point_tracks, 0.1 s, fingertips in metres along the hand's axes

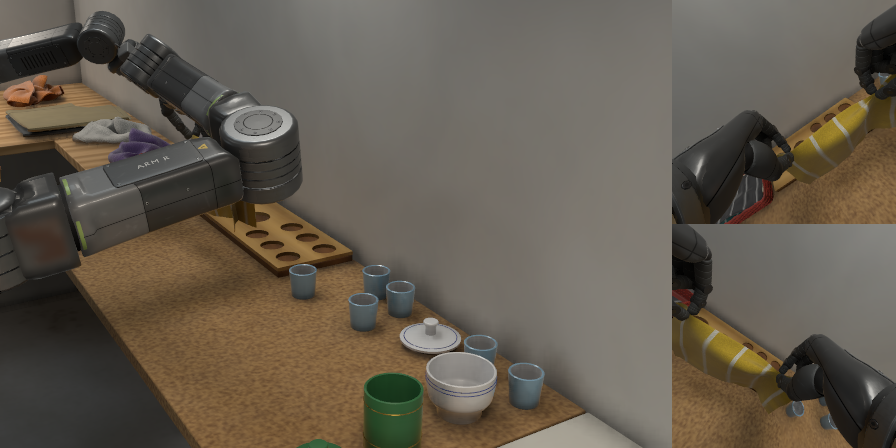R -174 -108 1411, 9 85 52, 81 -36 46, 0, tips 15 45 122, 16 60 124, 7 45 63, -10 43 56, -22 42 51. L -260 -167 1549, 20 92 33, -89 31 -32, 0, tips 17 -40 122, 17 -54 123, 7 -45 63, -10 -43 56, -22 -42 51. Base. Camera 602, 0 -94 -35
0: (217.3, 89.2, 1.348)
1: (223.5, 159.4, 1.406)
2: (234.1, 155.4, 1.415)
3 thumb: (0.015, 0.045, 0.122)
4 index: (0.016, 0.060, 0.124)
5 middle: (0.007, 0.045, 0.063)
6 ring: (-0.010, 0.043, 0.056)
7 little: (-0.022, 0.042, 0.051)
10: (172.8, 64.8, 1.510)
11: (185.2, 131.9, 1.546)
12: (195.8, 128.8, 1.552)
13 thumb: (0.017, -0.040, 0.122)
14 index: (0.017, -0.054, 0.123)
15 middle: (0.007, -0.045, 0.063)
16 ring: (-0.010, -0.043, 0.056)
17 little: (-0.022, -0.042, 0.051)
base: (0.000, 0.000, 0.000)

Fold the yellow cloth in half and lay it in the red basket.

0: (218.3, 89.4, 1.347)
1: (224.5, 159.6, 1.405)
2: (235.1, 155.6, 1.414)
3 thumb: (0.017, 0.054, 0.118)
4 index: (0.018, 0.048, 0.120)
6 ring: (-0.010, 0.043, 0.055)
7 little: (-0.021, 0.042, 0.051)
10: (173.1, 64.6, 1.508)
11: (185.6, 131.8, 1.544)
12: (196.1, 128.7, 1.551)
13 thumb: (0.017, -0.050, 0.118)
14 index: (0.019, -0.043, 0.119)
17 little: (-0.021, -0.041, 0.051)
